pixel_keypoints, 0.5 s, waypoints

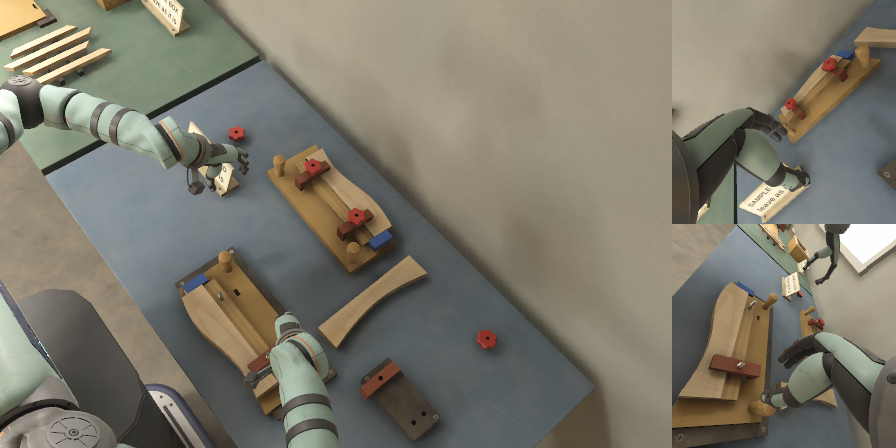R -88 220 1171, -3 52 86, -16 -85 51, 44, tips 13 11 105, 18 67 105, 4 68 106. L -218 -92 1302, -5 51 86, -77 53 -36, 58, tips 13 -4 104, 17 -75 105, 3 -75 105. Base. Camera 2066, 5 -51 -86

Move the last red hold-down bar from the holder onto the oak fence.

R484648499470708500494668497t500500500i500500500m500500500 L386375500375446499409415501t501500500m500500500 B500500500
